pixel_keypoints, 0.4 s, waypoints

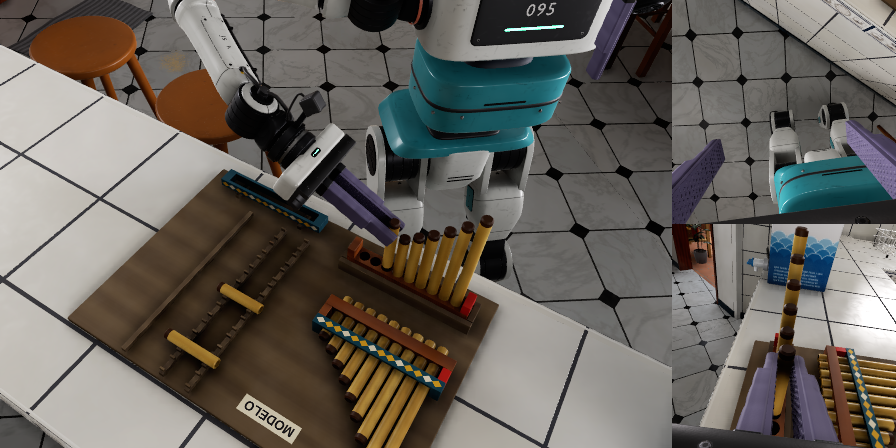R 78 9 805, 76 65 5, -52 65 -56, 14. L 439 -230 813, -4 63 77, -98 11 -14, 128. Base. Camera 1668, 4 -63 -77

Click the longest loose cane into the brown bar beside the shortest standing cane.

R490429506556504501549518511 L842146500 B500500500
